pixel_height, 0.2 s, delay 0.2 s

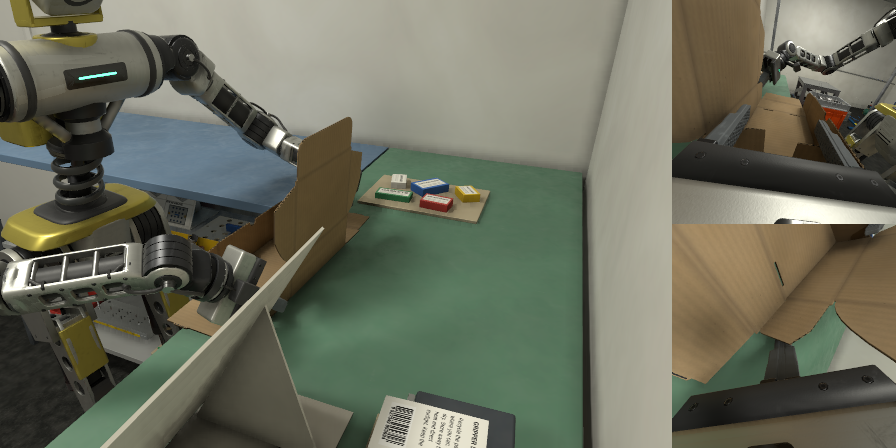R -93 472 676, 62 63 46, 40 -76 51, 0. L -61 432 941, -44 2 -90, -90 1 44, 90. Base. Camera 511, 0 44 90, 100 0 0

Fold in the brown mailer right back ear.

R258289036487494499500 L304216070501501501501 B500500500
